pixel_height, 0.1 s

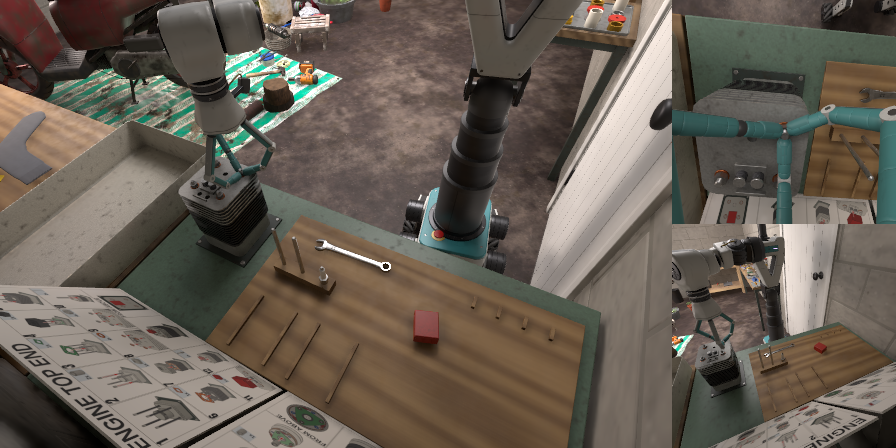R -224 518 534, 0 100 0, 59 0 -81, 5, tips 0 -8 164, 8 4 168, -9 6 167. Base. Camera 662, -6 78 62, 100 7 0

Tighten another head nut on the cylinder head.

R244182142500500500495t500506497i489494493m511493494 B500500500
